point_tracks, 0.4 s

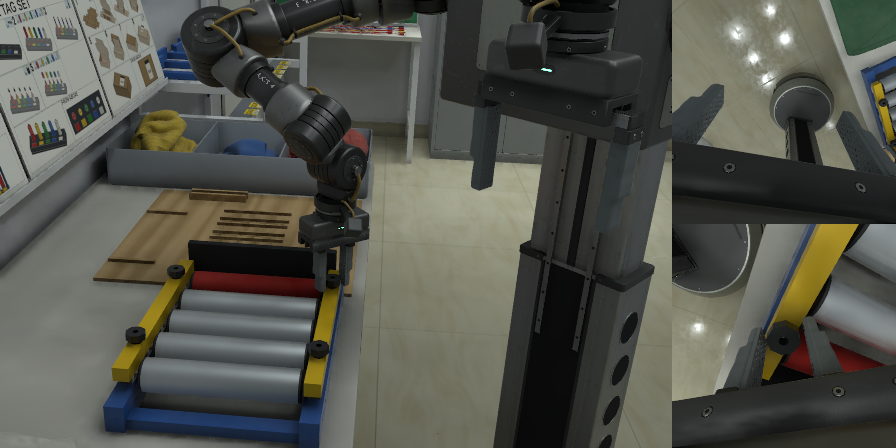R -6 95 1285, -4 92 39, -84 19 -51, 37. L 171 -25 631, -3 92 39, -68 -31 66, 110. Base. Camera 691, 3 -92 -39
0: (333.8, 213.8, 1.238)
1: (345.2, 275.6, 1.299)
2: (317.0, 283.1, 1.271)
10: (562.5, 47.0, 0.584)
11: (477.8, 172.2, 0.674)
12: (613.2, 216.4, 0.588)
base: (0.000, 0.000, 0.000)

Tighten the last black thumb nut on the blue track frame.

0: (334.1, 213.8, 1.239)
1: (333.5, 271.8, 1.311)
2: (329.7, 287.0, 1.259)
10: (562.4, 46.9, 0.584)
11: (477.7, 172.2, 0.674)
12: (613.1, 216.3, 0.588)
